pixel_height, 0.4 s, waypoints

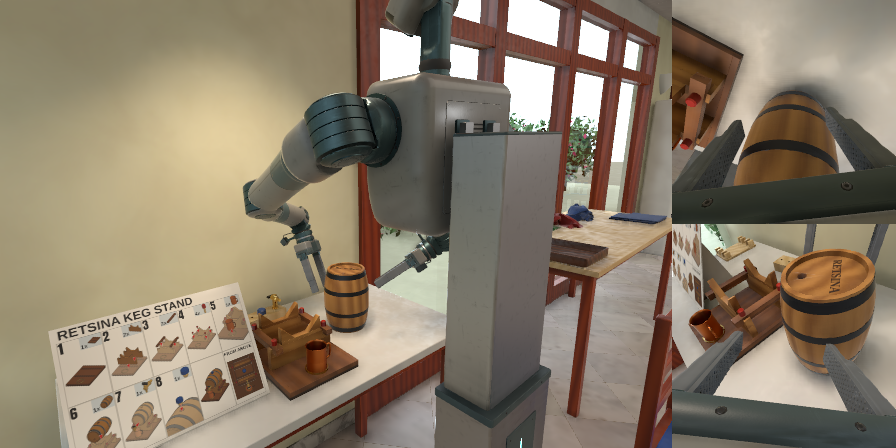R 131 454 1166, -84 54 -7, 12 31 94, 103. L -69 503 1271, 30 92 -26, 29 17 94, 103. Base. Camera 636, -1 21 98, 100 3 0

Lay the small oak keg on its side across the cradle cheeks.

R378294122509512467500 L319285133500500500500 B500500500
